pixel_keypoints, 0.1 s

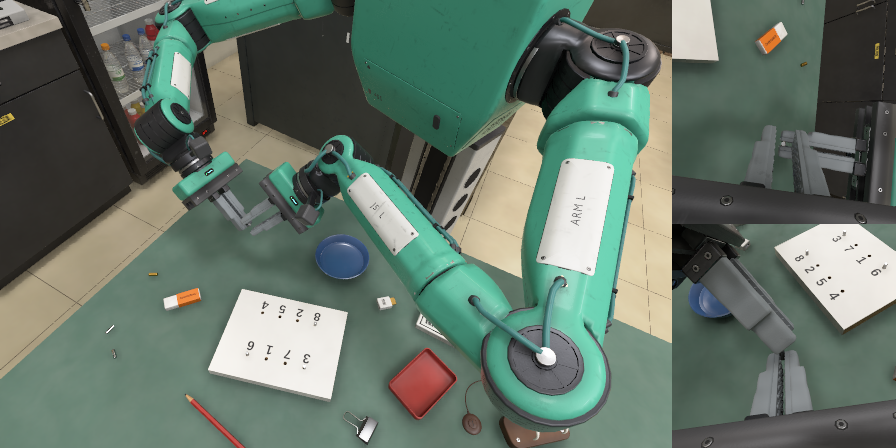R -175 -3 677, 56 78 29, -55 61 -57, 4. L -150 -1 655, -80 45 39, -57 -77 -29, 16. Base. Camera 621, 8 -64 -77

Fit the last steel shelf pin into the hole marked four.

R363417500409491498403501502 L466450504 B500500500
